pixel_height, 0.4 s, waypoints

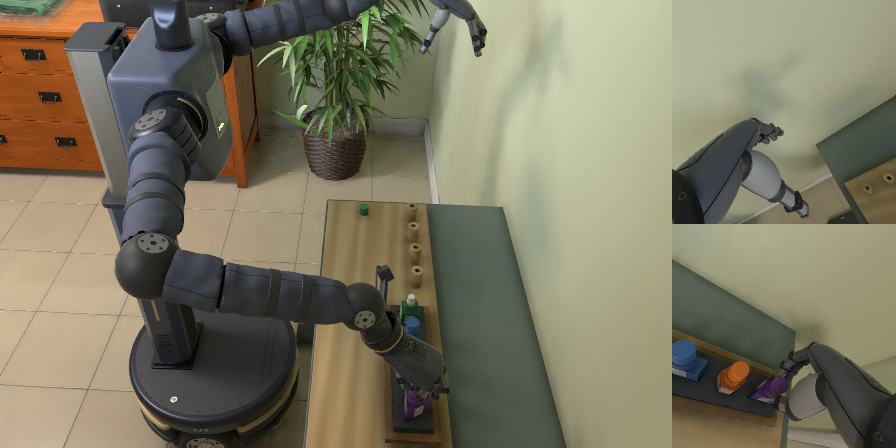R 153 859 551, 0 100 1, 97 1 -26, 23, tips 14 28 124, 24 66 125, 6 66 125, -10 43 56, -22 42 51. L 257 534 1175, 0 100 0, -100 0 3, 96, tips 15 12 123, 21 -106 124, 4 -106 125, -13 -107 122, -28 -104 102. Base. Camera 985, 1 66 75, 100 -2 0

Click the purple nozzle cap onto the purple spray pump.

R415379142498500500504t501497500i500501500m500500500r500497506l500498505 L450049450 B500500499
